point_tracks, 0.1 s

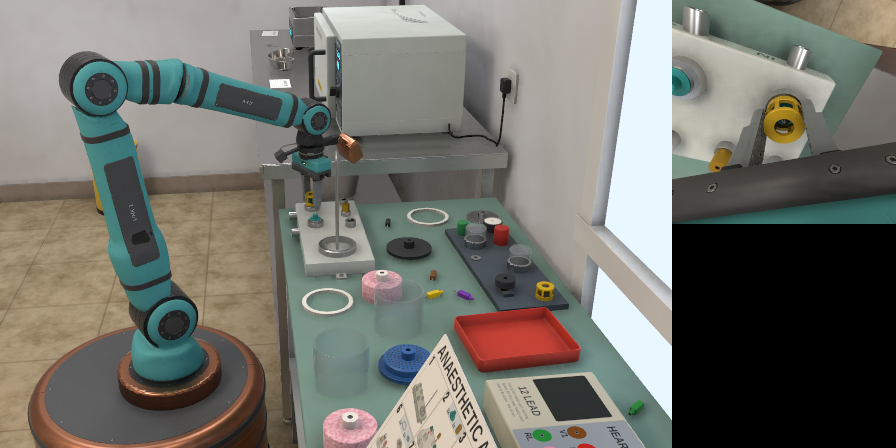R -63 -66 2053, 1 91 41, -61 -32 72, 36. Base. Camera 849, -1 -91 -41
0: (310.1, 154.8, 2.004)
1: (317.3, 201.2, 2.033)
2: (304.7, 194.7, 2.074)
base: (0.000, 0.000, 0.000)

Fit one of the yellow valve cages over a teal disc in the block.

0: (310.0, 155.9, 2.005)
1: (317.0, 202.2, 2.035)
2: (304.9, 196.0, 2.074)
